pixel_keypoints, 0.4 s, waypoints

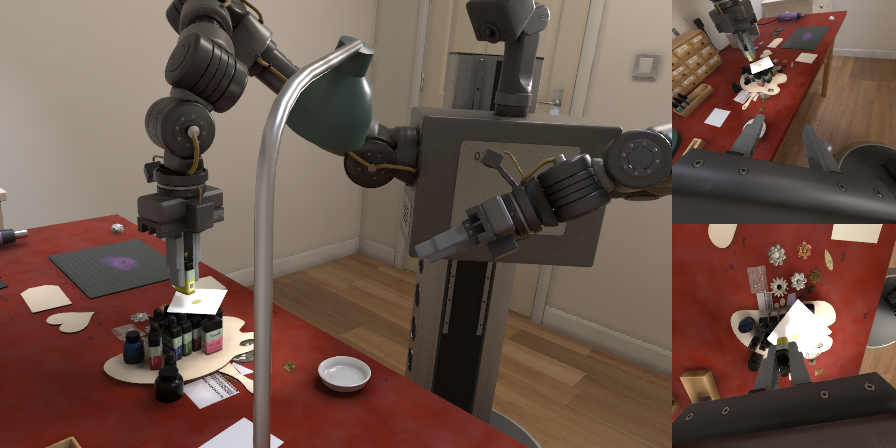R -214 72 754, -6 95 30, 56 -22 80, 15. L 136 41 769, -86 42 29, 38 14 92, 54. Camera 430, 6 -95 -30

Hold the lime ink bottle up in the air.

R430402557422521567435519543 L627503582547524540551530535
